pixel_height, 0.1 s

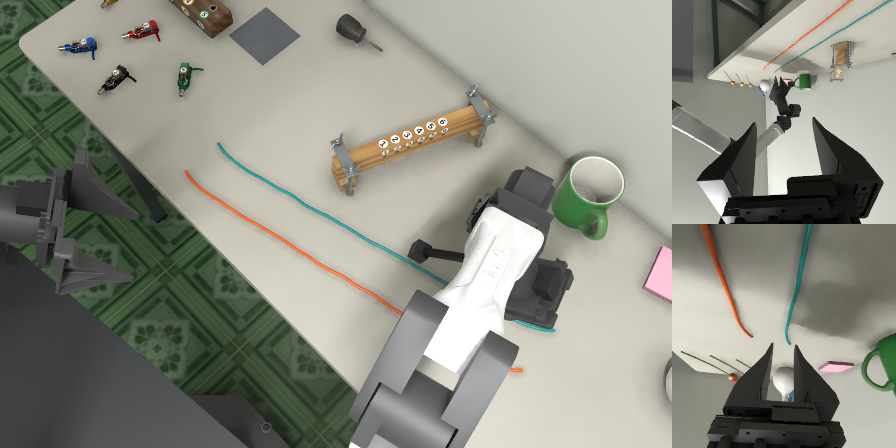R 241 887 255, 48 84 -24, 48 -2 88, 28. L -238 701 272, 91 40 3, -6 7 100, 75. Camera 941, 0 92 39, 100 0 0

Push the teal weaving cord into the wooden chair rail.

R510304048500503502497
